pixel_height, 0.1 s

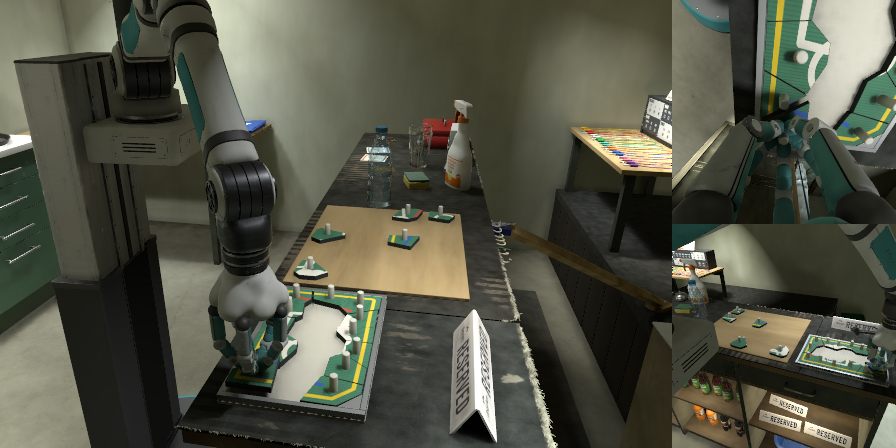R -115 452 597, 0 100 0, 56 0 -83, 7, tips 0 -12 146, 11 -3 146, 7 9 147, -7 10 146, -11 -4 146. Base. Camera 505, 0 38 93, 100 0 0

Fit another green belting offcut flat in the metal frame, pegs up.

R252358053500500500493t500508496i488504493m492489492r508491493l512505492
